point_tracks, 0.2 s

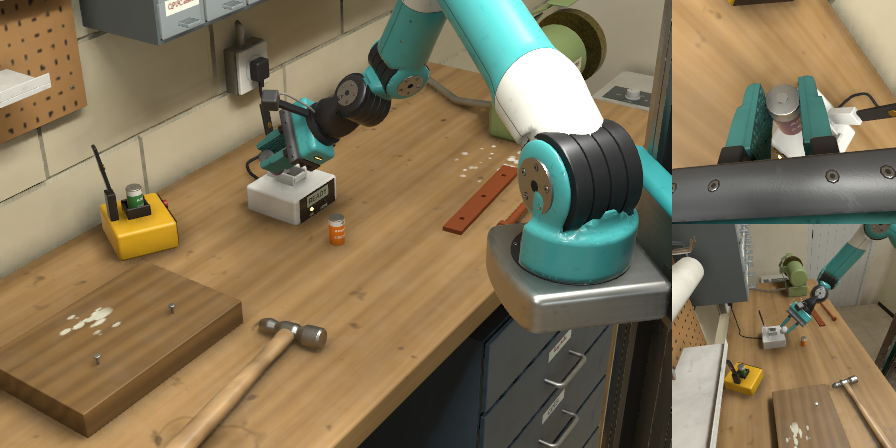R -102 -108 1594, -75 41 52, -20 -89 41, 24. Camera 853, -2 -87 -50
0: (327.3, 120.2, 1.532)
1: (273.1, 166.9, 1.585)
2: (268.4, 143.0, 1.603)

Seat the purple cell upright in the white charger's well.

0: (346.2, 122.0, 1.543)
1: (286.0, 153.8, 1.601)
2: (287.2, 143.7, 1.613)
